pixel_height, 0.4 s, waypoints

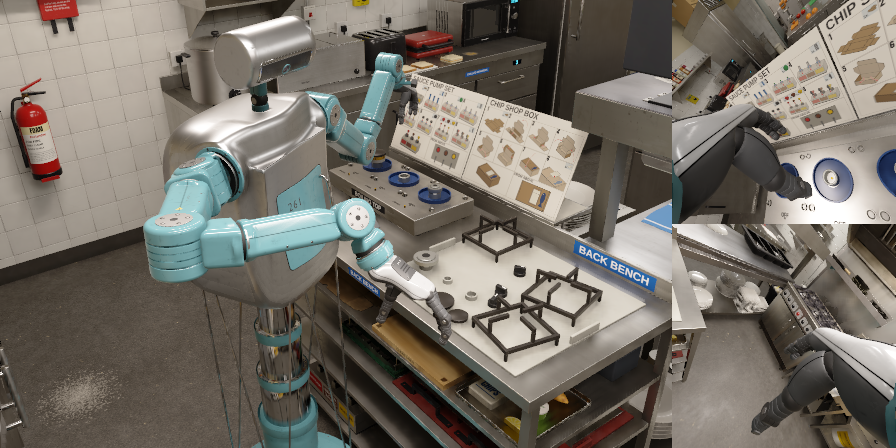R 98 687 900, 0 100 0, 89 0 -46, 96, tips 15 -12 123, 21 106 124, 4 106 125. L 201 692 2034, 0 100 0, -49 0 -87, 82, tips 15 2 124, 22 -95 125, 4 -95 125. Base. Camera 1006, -2 47 88, 100 5 0

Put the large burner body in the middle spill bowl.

R411324319 L443140259500539501499t500500500i500500500m500500500 B500500500
